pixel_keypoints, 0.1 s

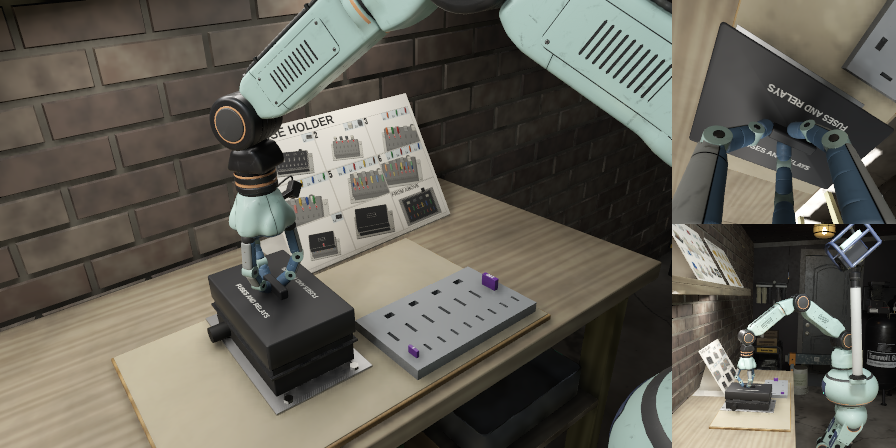R -99 85 818, 8 90 42, 53 32 -78, 16, tips 0 -22 145, 11 7 146, -12 7 146. Base. Camera 555, -6 -89 -44

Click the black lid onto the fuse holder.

R425481504430579506441595502t500526485i465483470m536482469 B500500500
